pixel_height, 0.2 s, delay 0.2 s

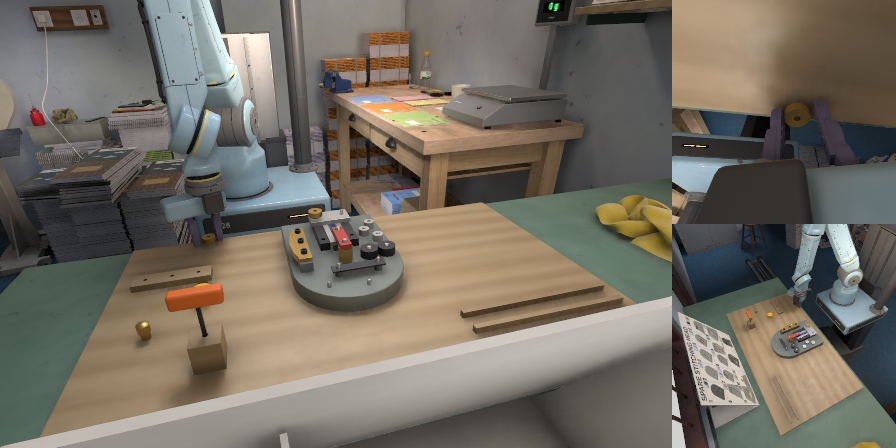R -242 323 630, 0 100 0, -84 0 -54, 30. Camera 349, -2 44 90, 100 4 0

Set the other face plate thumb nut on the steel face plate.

R214233026500500500470
